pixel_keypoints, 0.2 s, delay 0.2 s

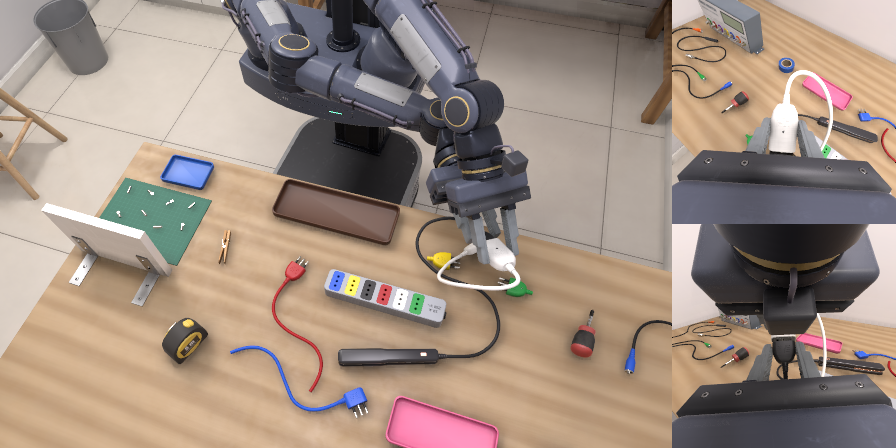R 238 14 840, 22 89 -40, -97 18 -14, 33. L 249 42 792, 23 95 22, -96 26 -10, 37. Camera 891, -5 -52 -86

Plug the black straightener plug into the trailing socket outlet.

R623424485659514482634521484 L644426505642542509670531508
